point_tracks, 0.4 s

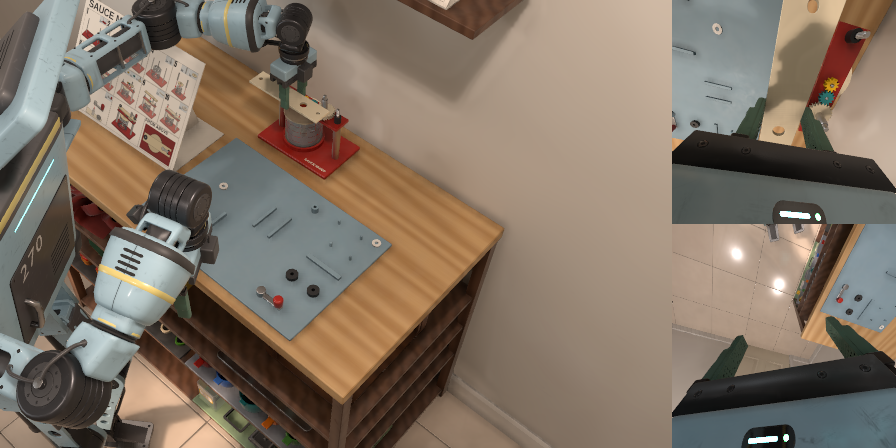R -235 95 1271, -5 63 77, 15 -76 63, 110. L -102 -302 1829, -6 64 77, 63 -57 52, 49. Base. Camera 1450, 5 -63 -77
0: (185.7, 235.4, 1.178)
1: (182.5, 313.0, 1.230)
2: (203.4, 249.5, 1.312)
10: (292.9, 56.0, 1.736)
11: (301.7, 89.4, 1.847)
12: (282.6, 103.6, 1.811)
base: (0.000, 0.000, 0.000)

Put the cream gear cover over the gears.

0: (185.6, 235.5, 1.178)
1: (182.4, 313.1, 1.230)
2: (203.3, 249.5, 1.312)
10: (302.8, 51.6, 1.751)
11: (309.9, 85.6, 1.859)
12: (293.8, 97.8, 1.829)
